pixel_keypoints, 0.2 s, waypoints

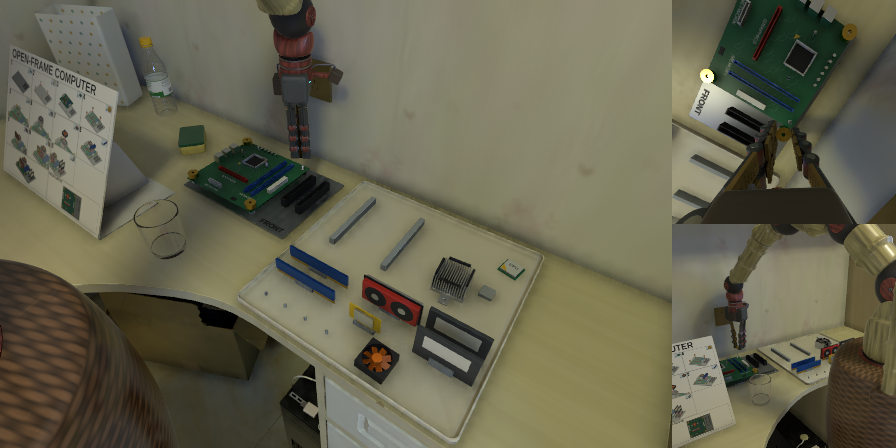R -79 -177 935, 0 74 67, 5 -67 74, 22. Base. Camera 1379, 0 -73 -68

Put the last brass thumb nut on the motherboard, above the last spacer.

R455314523459392525460381518 B500500500
